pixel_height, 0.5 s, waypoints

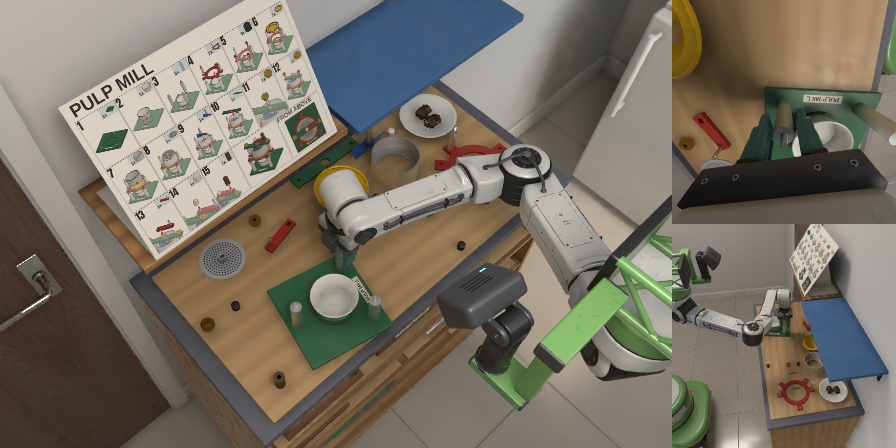R 17 1265 715, 0 100 0, 69 0 -72, 34. Base. Camera 1359, 0 85 53, 100 0 0

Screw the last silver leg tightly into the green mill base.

R341252094500374500500 B500500500
